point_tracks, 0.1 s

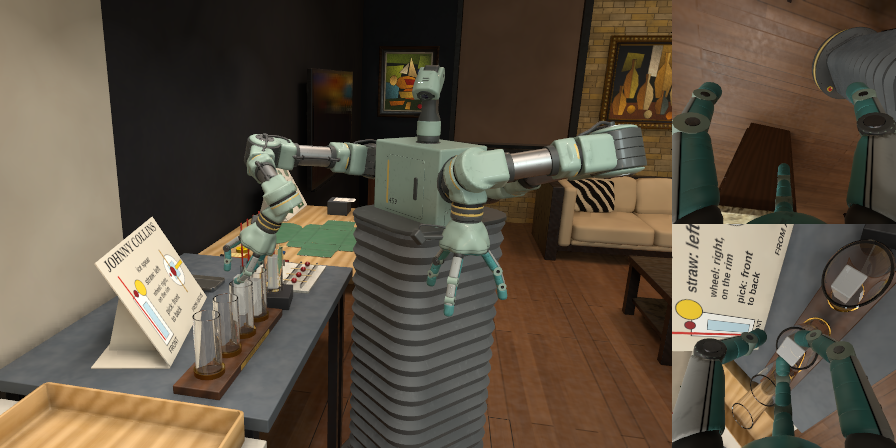R -249 126 1360, -51 79 33, 84 55 -3, 35, tips 0 -31 147, 21 11 149, -20 10 149. L 242 135 1033, -1 96 26, -54 -23 81, 142, tips 0 82 147, 71 -41 147, -71 -41 147. Base. Camera 670, 1 -97 -26
0: (259.5, 235.5, 1.320)
1: (228.9, 266.5, 1.361)
2: (246.7, 278.3, 1.359)
3: (0.000, -0.031, 0.147)
4: (0.021, 0.011, 0.149)
5: (-0.020, 0.010, 0.149)
10: (464.2, 233.3, 1.002)
11: (430.8, 279.5, 1.099)
12: (492.0, 307.5, 0.968)
13: (0.000, 0.082, 0.147)
14: (0.071, -0.041, 0.147)
15: (-0.071, -0.041, 0.147)
base: (0.000, 0.000, 0.000)

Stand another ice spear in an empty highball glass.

0: (259.5, 236.7, 1.321)
1: (231.3, 269.3, 1.361)
2: (244.2, 277.8, 1.360)
4: (0.015, 0.010, 0.148)
5: (-0.014, 0.009, 0.147)
10: (464.1, 233.2, 1.002)
11: (430.8, 279.4, 1.099)
12: (491.9, 307.4, 0.968)
